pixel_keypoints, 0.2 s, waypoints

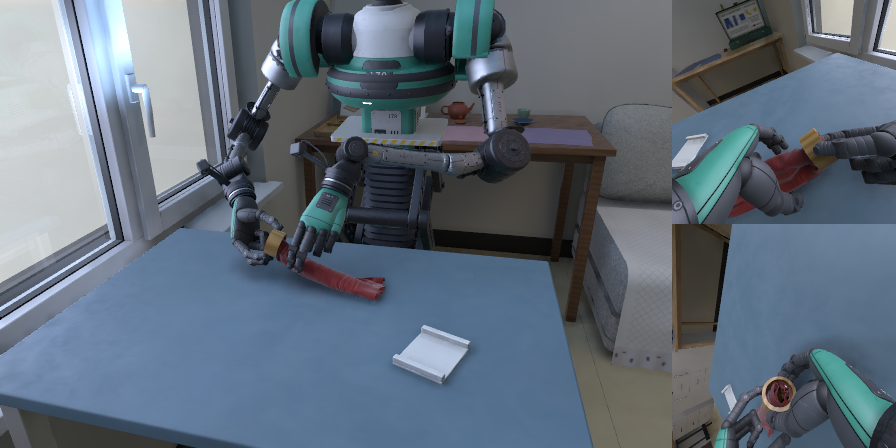R -129 36 981, 77 30 -56, -39 92 -4, 45, tips 16 15 125, 23 76 126, 6 74 125, -10 43 56, -22 42 51. L -64 61 967, -27 85 45, 27 -38 88, 65, tips 15 -7 125, 24 -87 125, 6 -87 126, -10 -40 66, -22 -39 59. Base. Camera 478, -3 -92 -39

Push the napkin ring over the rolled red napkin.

R395498500438508500429543500t500519496i499492499m500490497r500499500l500500500 L486470500479538497467565502t500499500i500500500m500500500r500500500l501500500 B500500500
